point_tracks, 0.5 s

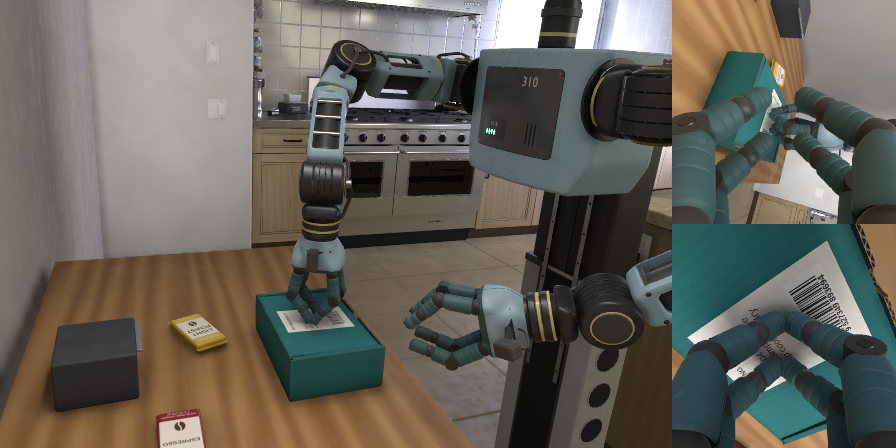R -33 147 892, -6 96 29, 98 11 -19, 0, tips 19 -5 131, 19 6 131, -19 3 131, -19 -8 130. L 110 134 696, -91 16 37, -24 -95 -18, 14, tips 19 15 131, 19 -16 132, -19 -15 131, -19 15 131. Base. Camera 484, 5 -96 -29
0: (318.7, 242.9, 0.857)
1: (309.5, 309.9, 0.894)
2: (321.0, 311.6, 0.890)
3: (0.019, -0.005, 0.131)
4: (0.019, 0.006, 0.131)
5: (-0.019, 0.003, 0.131)
6: (-0.019, -0.008, 0.130)
10: (515.2, 317.6, 0.651)
11: (416.8, 313.9, 0.692)
12: (422.3, 337.9, 0.699)
13: (0.019, 0.015, 0.131)
14: (0.019, -0.016, 0.132)
15: (-0.019, -0.015, 0.131)
16: (-0.019, 0.015, 0.131)
base: (0.000, 0.000, 0.000)

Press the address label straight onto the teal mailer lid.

0: (339.7, 241.2, 0.870)
1: (330.0, 307.2, 0.907)
2: (341.5, 308.9, 0.903)
3: (0.019, 0.004, 0.126)
4: (0.019, -0.009, 0.124)
5: (-0.019, -0.009, 0.124)
6: (-0.019, 0.004, 0.125)
10: (515.1, 318.6, 0.650)
11: (416.6, 314.9, 0.691)
12: (422.0, 338.6, 0.698)
14: (0.019, -0.015, 0.132)
16: (-0.019, 0.014, 0.131)
